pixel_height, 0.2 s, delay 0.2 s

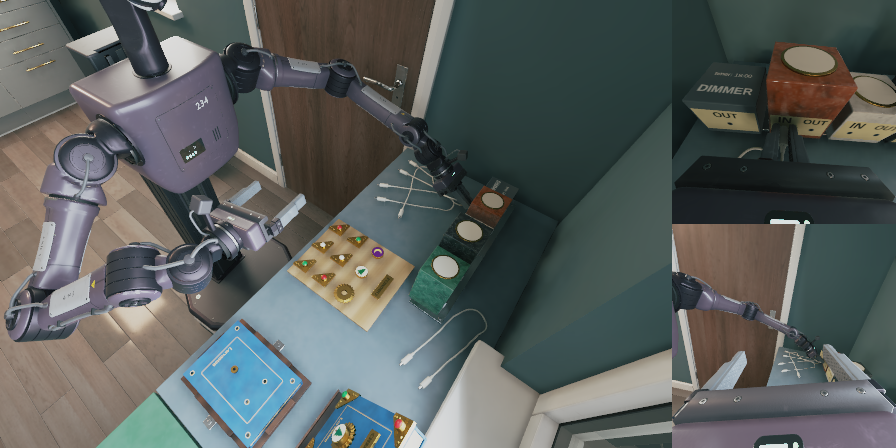R -115 473 425, 56 7 83, 81 -25 -52, 110. L 422 786 672, 65 55 -53, -63 0 -77, 12. Base. Camera 835, 0 80 60, 100 0 0

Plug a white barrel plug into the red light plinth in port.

R275193361500500500500 L466203044500500500488 B499500501
